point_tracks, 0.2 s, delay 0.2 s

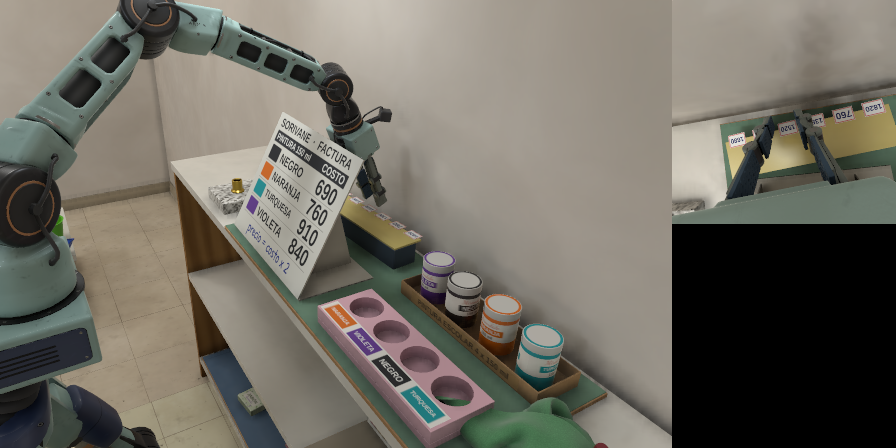R 83 -70 1229, 31 71 63, 56 40 -73, 37. Base. Camera 597, 1 -89 -46
0: (356.3, 149.2, 1.153)
1: (364.2, 187.3, 1.250)
2: (379.6, 196.2, 1.208)
base: (0.000, 0.000, 0.000)

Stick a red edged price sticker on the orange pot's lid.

0: (357.2, 153.3, 1.160)
1: (364.9, 191.6, 1.254)
2: (380.2, 200.4, 1.213)
